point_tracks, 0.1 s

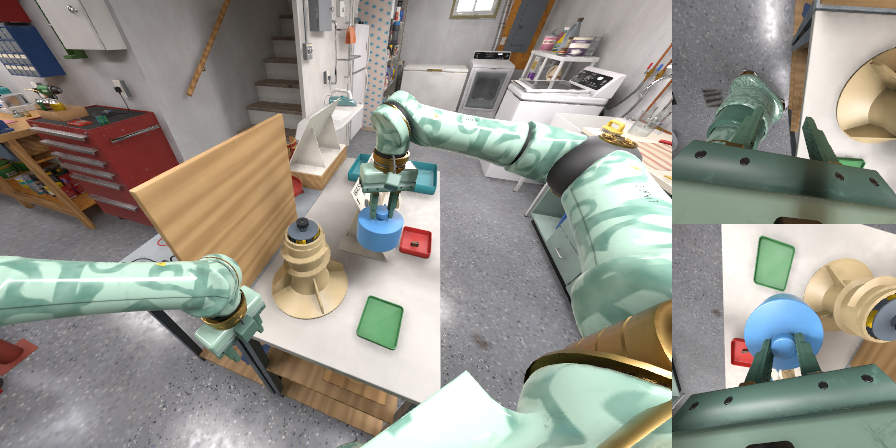R 109 -27 536, 0 76 65, -99 7 -7, 30. L -188 246 472, 0 75 66, 50 -57 65, 55. Base. Head -26 41. Camera 1454, 0 -76 -65
0: (388.1, 165.4, 0.458)
1: (390.7, 211.1, 0.538)
2: (370.0, 212.4, 0.534)
10: (227.7, 311.8, 0.393)
11: (258.7, 324.4, 0.496)
12: (231.6, 357.1, 0.447)
base: (0.000, 0.000, 0.000)
head: (-0.461, 0.712)

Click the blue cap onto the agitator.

0: (369.4, 144.2, 0.431)
1: (368.5, 195.9, 0.510)
2: (359.9, 196.6, 0.508)
10: (227.5, 311.9, 0.393)
11: (258.7, 324.5, 0.496)
12: (231.5, 357.1, 0.447)
